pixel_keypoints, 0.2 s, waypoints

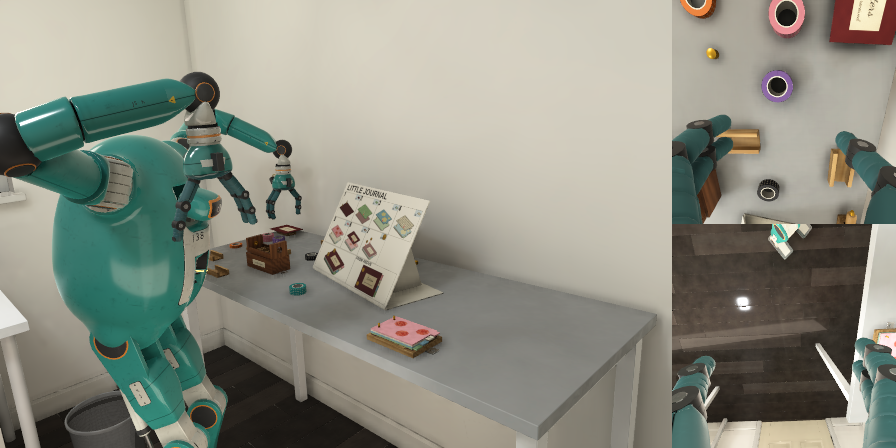R -222 0 953, 7 97 24, 73 -21 65, 126, tips 0 -75 146, 12 74 147, -12 74 147. L -190 -42 1932, 2 98 21, 79 -15 60, 98, tips 0 58 145, 12 -57 147, -12 -57 147. Base. Camera 539, -6 -97 -24

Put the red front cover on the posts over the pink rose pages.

R371402500i500500500m500500500 L447436532462479533434486531t500500500i500500500m500500500
